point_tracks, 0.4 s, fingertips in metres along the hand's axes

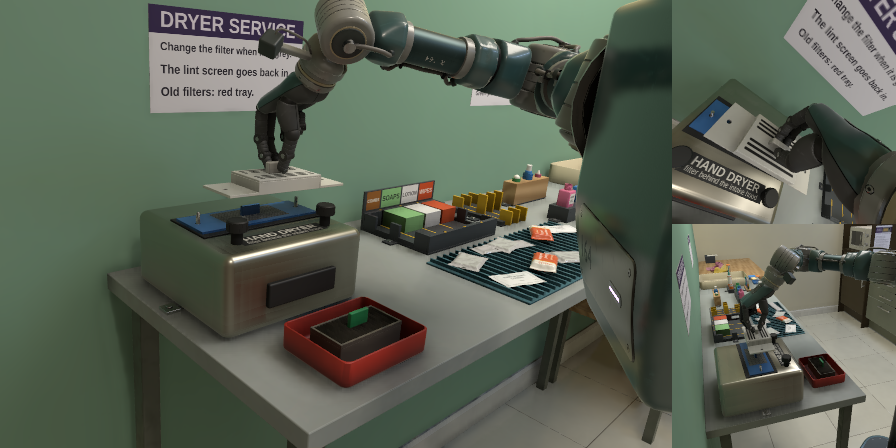R -86 -91 838, -7 95 31, -68 -27 68, 5, tips 15 36 124, 24 56 125, 6 55 125, -10 43 56, -22 42 51. Base. Camera 372, 8 -95 -30
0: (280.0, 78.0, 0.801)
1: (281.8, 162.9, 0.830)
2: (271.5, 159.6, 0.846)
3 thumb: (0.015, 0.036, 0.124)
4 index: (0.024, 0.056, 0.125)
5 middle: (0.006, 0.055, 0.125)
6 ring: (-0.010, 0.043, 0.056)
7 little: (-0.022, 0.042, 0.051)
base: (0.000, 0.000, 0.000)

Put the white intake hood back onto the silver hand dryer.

0: (253.6, 88.4, 0.793)
1: (254.9, 173.3, 0.824)
2: (246.9, 170.4, 0.837)
3 thumb: (0.015, 0.052, 0.118)
4 index: (0.022, 0.049, 0.122)
5 middle: (0.005, 0.046, 0.121)
7 little: (-0.021, 0.042, 0.051)
